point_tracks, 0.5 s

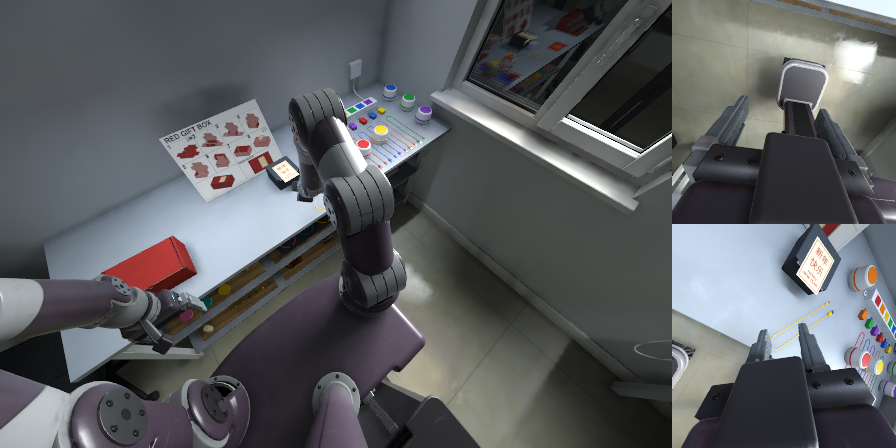R -130 -130 885, -28 -7 96, 10 -99 -4, 40. L -376 235 559, 0 51 86, 78 -54 32, 94. Base. Camera 874, 0 -50 -86
0: (306.0, 186.5, 0.770)
1: (300.2, 196.9, 0.886)
2: (301.7, 181.2, 0.883)
10: (143.9, 311.3, 0.455)
11: (202.1, 304.6, 0.577)
12: (155.4, 336.5, 0.541)
base: (0.000, 0.000, 0.000)

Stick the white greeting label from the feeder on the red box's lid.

0: (310.5, 184.6, 0.891)
1: (300.8, 185.9, 1.001)
2: (295.6, 173.1, 0.971)
10: (144.1, 311.2, 0.455)
11: (202.2, 304.5, 0.577)
12: (155.5, 336.5, 0.541)
